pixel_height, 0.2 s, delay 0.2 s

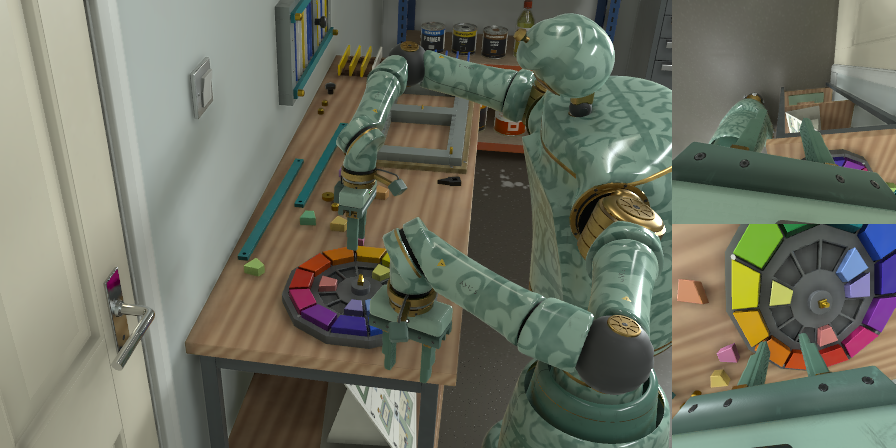R 35 884 1369, -4 100 -9, -29 -9 -95, 42. L 103 827 925, 0 100 0, -87 0 49, 48. Base. Camera 973, 0 53 85, 100 1 0

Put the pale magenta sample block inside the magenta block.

R356224060508508497500 L407365146500500500500 B500500500
